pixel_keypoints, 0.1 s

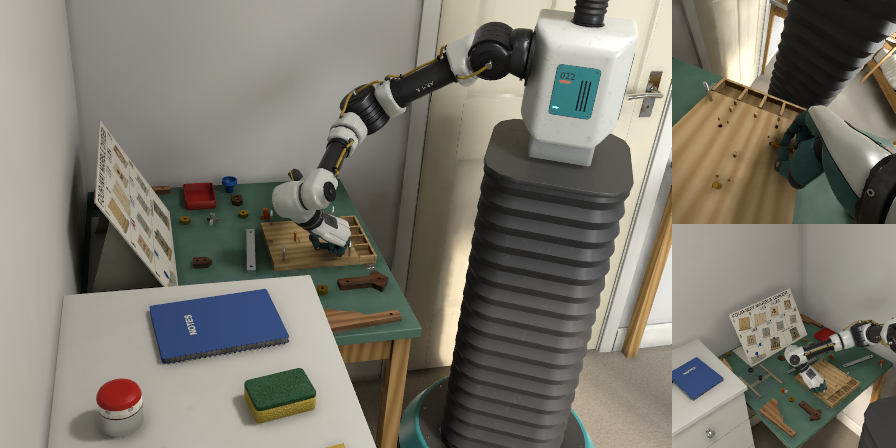R -15 62 1839, -11 66 74, 98 -3 17, 0, tips 18 37 106, 19 53 108, 6 43 68, -10 41 61, -21 40 55. Base. Camera 978, 6 -87 -49

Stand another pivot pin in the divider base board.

R498479497489530497497530497t500501499i500499499m500500500r500500500l501500500 B500500500
